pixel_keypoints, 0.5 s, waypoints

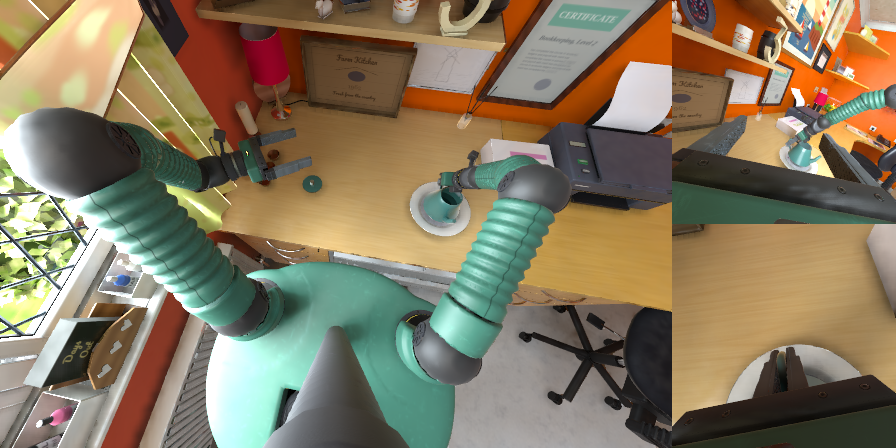R 440 -176 924, 3 -13 99, 100 5 -3, 10. L -99 -205 596, 91 -35 23, 42 78 -46, 110. Camera 870, 0 -36 -93

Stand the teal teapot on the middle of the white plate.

R618434507602437506606437506 L418403499471408499454362499
